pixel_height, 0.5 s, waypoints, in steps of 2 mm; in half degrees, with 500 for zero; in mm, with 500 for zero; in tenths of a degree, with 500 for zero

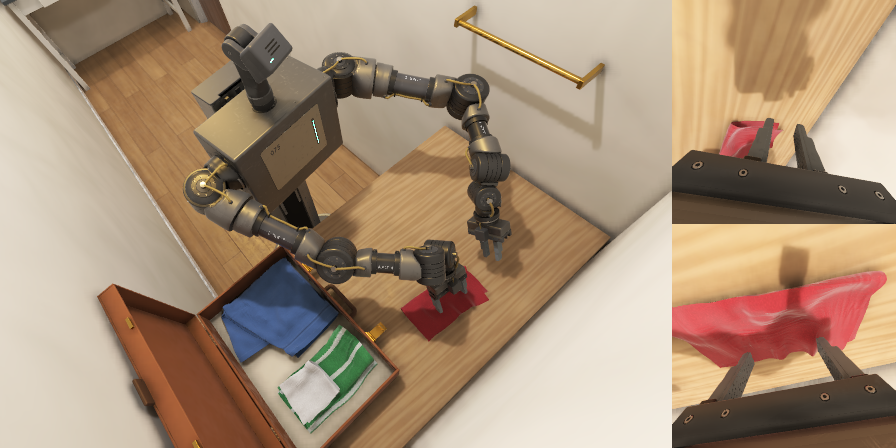R 197 1107 334, 23 92 -33, 82 0 57, 87. L 329 1061 452, 20 83 -51, 66 -50 -56, 29. Base. Camera 1927, -12 87 48, 99 14 0

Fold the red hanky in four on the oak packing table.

R462303408494503496495 L491253433 B500500500
